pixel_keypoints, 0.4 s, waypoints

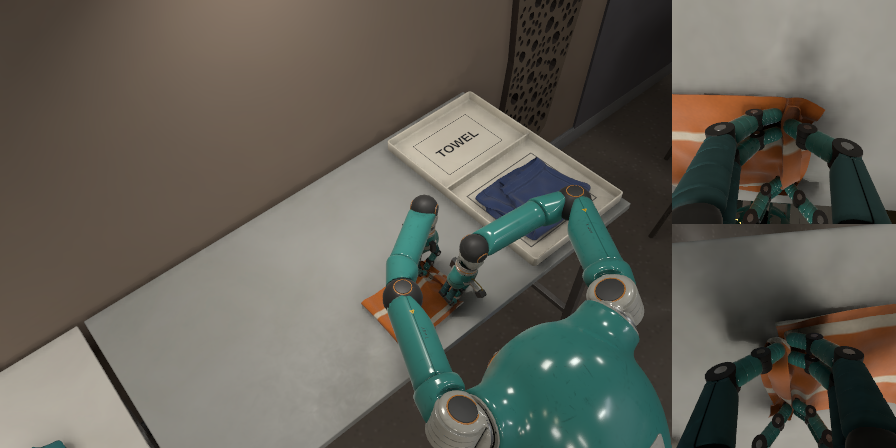R 329 198 1818, -6 58 81, -81 44 -38, 1, tips 0 -7 140, 12 11 143, -12 10 143. L 254 127 1882, 9 72 69, 82 -45 36, 0, tips 0 8 141, 12 -10 143, -12 -9 143. Base. Camera 2367, -7 -63 -77

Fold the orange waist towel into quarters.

R624574500616605499614608501t500507498i500492499m500492498 L586524501586566500584569501t500492497i500508498m500506499 B500500500
